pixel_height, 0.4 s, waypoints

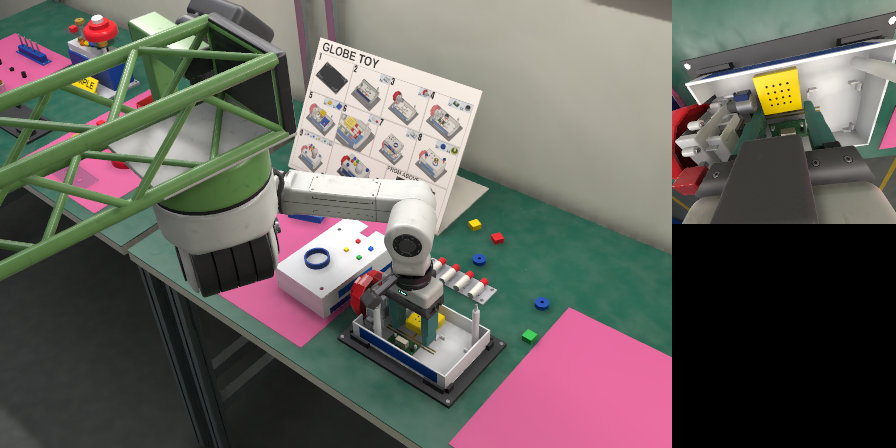R 51 1038 952, 0 100 0, 74 0 -67, 55. Base. Camera 1068, -5 64 77, 100 8 0

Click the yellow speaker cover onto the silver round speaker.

R417315052500500501469
